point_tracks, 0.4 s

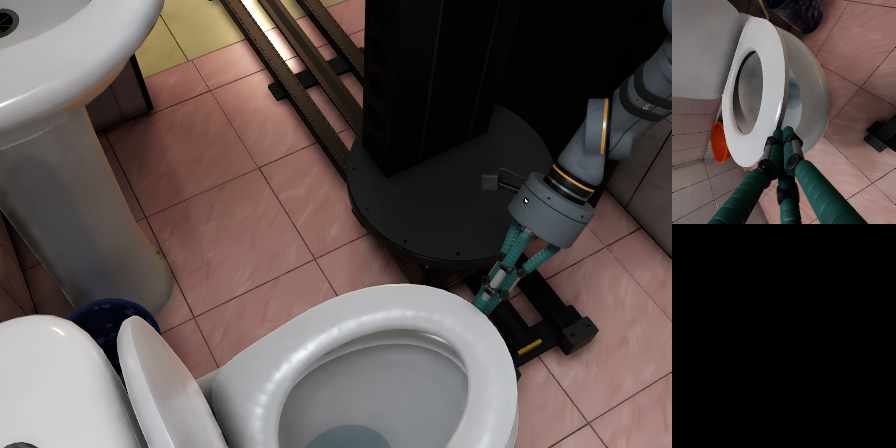R 213 115 1019, -47 80 38, -34 -55 76, 2. Camera 1430, -2 -54 -84
0: (529.6, 236.8, 0.974)
1: (486.1, 307.3, 1.011)
2: (478.5, 297.7, 1.027)

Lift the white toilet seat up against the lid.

0: (520.2, 216.1, 0.891)
1: (471.7, 293.5, 0.926)
2: (464.4, 284.2, 0.941)
